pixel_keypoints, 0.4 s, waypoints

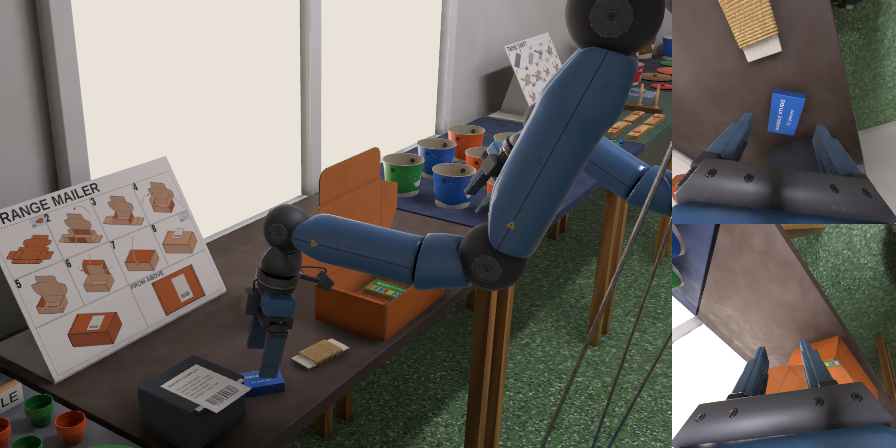R 295 -51 1685, -45 66 60, 32 75 -58, 45. L -120 215 1324, -20 93 31, 30 36 -88, 84. Base. Camera 1513, 1 -93 -37

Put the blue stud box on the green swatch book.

R673401500 L437623509430743512418699505 B500500500
